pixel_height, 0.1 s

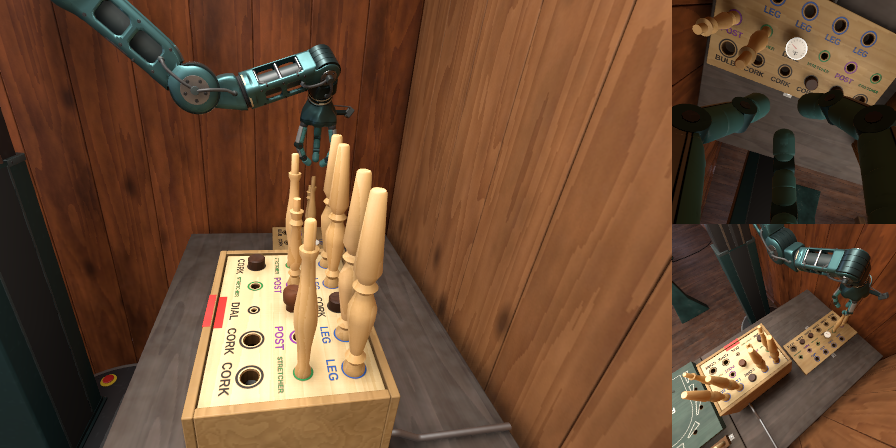R -34 252 896, -2 100 4, 3 4 -100, 26, tips 0 -21 153, 18 11 152, -18 10 152. Base. Camera 557, 3 44 90, 100 -8 0

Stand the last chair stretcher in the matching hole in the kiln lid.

R313165276502480499501t500500500i501500500m500500500
